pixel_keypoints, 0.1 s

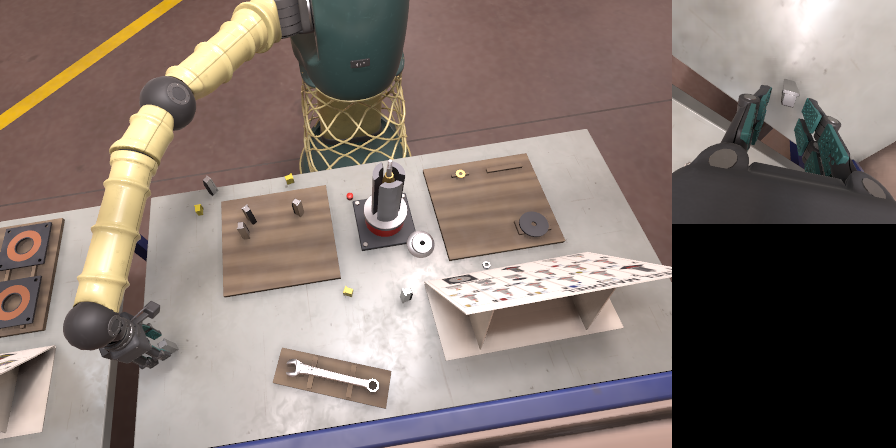R -413 279 919, 5 45 89, 55 73 -40, 43. Base. Camera 993, -6 -45 -89

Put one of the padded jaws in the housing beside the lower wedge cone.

R290667500315675493319691508 B500500500
